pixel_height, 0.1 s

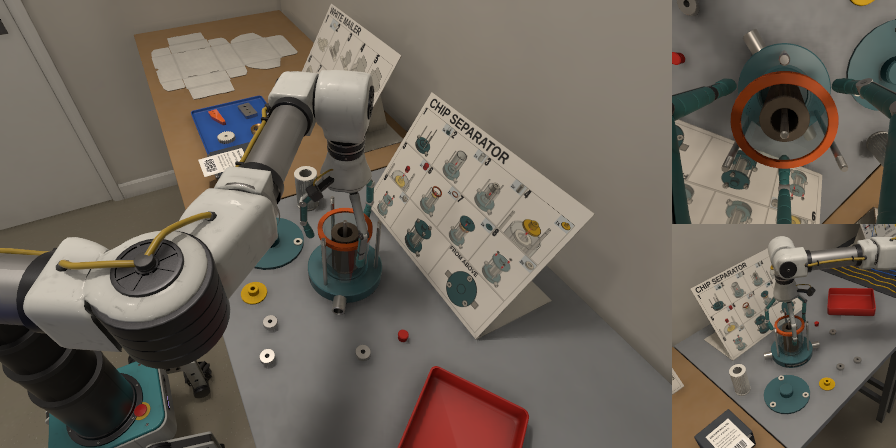R 11 590 536, 0 100 0, -37 0 93, 122, tips 0 -67 200, 58 34 199, -58 34 199. Base. Camera 705, -1 72 70, 100 1 0

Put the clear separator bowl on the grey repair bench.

R344236115500500500488t500508499i492495500m507495500 B500500500
